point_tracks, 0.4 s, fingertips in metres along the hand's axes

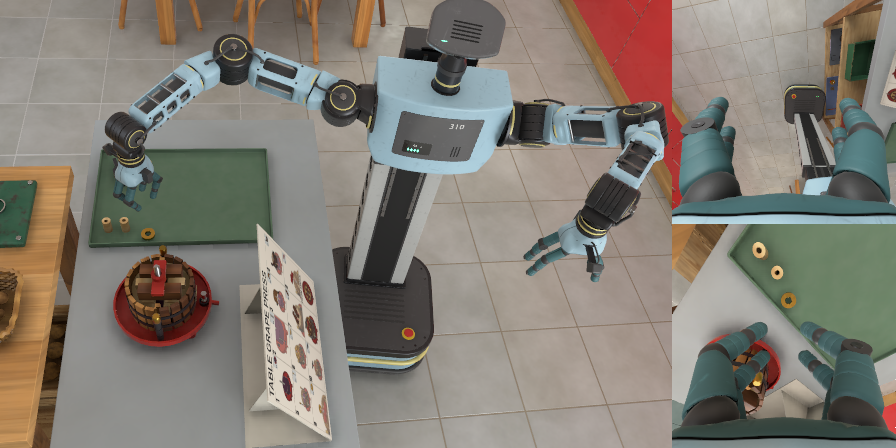R -479 -67 1583, -10 61 79, 57 -61 55, 33, tips 18 -25 131, 19 25 131, -19 25 131, -19 -25 131. L 458 85 1314, -11 60 79, -99 -10 -7, 112, tips 19 66 131, 19 -66 131, -19 -66 131, -19 66 131. Base. Camera 1453, 11 -60 -79
0: (131.8, 162.1, 1.489)
1: (130.8, 202.2, 1.569)
2: (146.7, 189.3, 1.598)
3 thumb: (0.018, -0.025, 0.131)
4 index: (0.019, 0.025, 0.131)
5 middle: (-0.019, 0.025, 0.131)
6 ring: (-0.019, -0.025, 0.131)
10: (586.2, 230.0, 1.219)
11: (529.7, 261.9, 1.310)
12: (592.8, 268.2, 1.318)
13 thumb: (0.019, 0.066, 0.131)
14 index: (0.019, -0.066, 0.131)
15 middle: (-0.019, -0.066, 0.131)
16 ring: (-0.019, 0.066, 0.131)
base: (0.000, 0.000, 0.000)

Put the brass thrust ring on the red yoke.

0: (137.2, 187.5, 1.572)
1: (136.2, 224.4, 1.651)
2: (150.8, 211.4, 1.681)
3 thumb: (0.018, -0.024, 0.131)
4 index: (0.019, 0.024, 0.131)
5 middle: (-0.019, 0.024, 0.131)
10: (586.3, 230.3, 1.219)
11: (529.8, 262.1, 1.310)
12: (592.9, 268.4, 1.318)
